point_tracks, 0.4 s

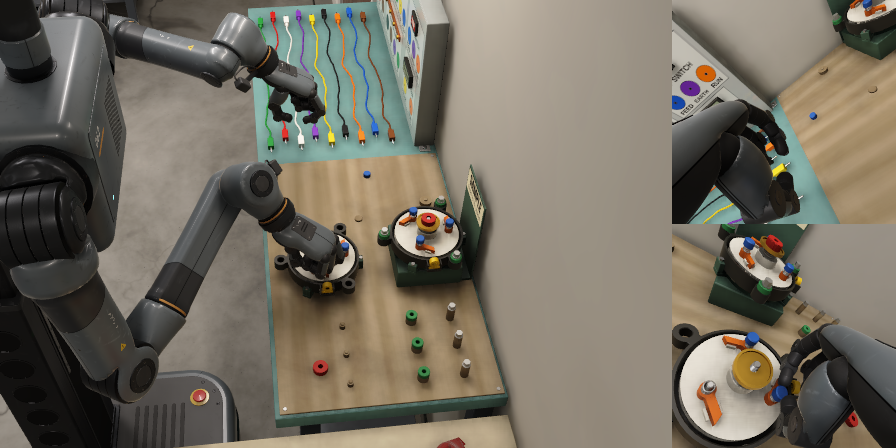R -34 78 1410, 0 67 74, 95 23 -21, 1, tips 12 32 107, 25 54 107, 6 44 66, -13 42 59. L -76 -207 1586, 0 67 74, -99 8 -8, 9, tips 17 -29 108, 25 -64 109, 6 -44 75, -13 -40 67. Base. Camera 1148, 1 -67 -74
0: (314.3, 221.9, 1.321)
1: (310.3, 265.5, 1.412)
2: (321.4, 268.4, 1.408)
3: (0.012, 0.032, 0.107)
4: (0.025, 0.054, 0.107)
5: (0.006, 0.044, 0.066)
6: (-0.013, 0.042, 0.059)
10: (294.9, 71.0, 1.497)
11: (289.7, 120.3, 1.585)
12: (304.0, 119.3, 1.587)
13: (0.017, -0.029, 0.108)
14: (0.025, -0.064, 0.109)
15: (0.006, -0.044, 0.075)
16: (-0.013, -0.040, 0.067)
base: (0.000, 0.000, 0.000)

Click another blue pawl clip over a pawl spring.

0: (314.0, 221.4, 1.321)
1: (309.4, 265.8, 1.411)
2: (320.0, 268.6, 1.407)
3: (0.016, 0.045, 0.101)
4: (0.024, 0.043, 0.101)
6: (-0.013, 0.042, 0.058)
10: (295.7, 71.0, 1.497)
11: (290.5, 120.3, 1.585)
12: (304.6, 119.4, 1.587)
14: (0.026, -0.063, 0.109)
15: (0.006, -0.043, 0.074)
16: (-0.013, -0.040, 0.066)
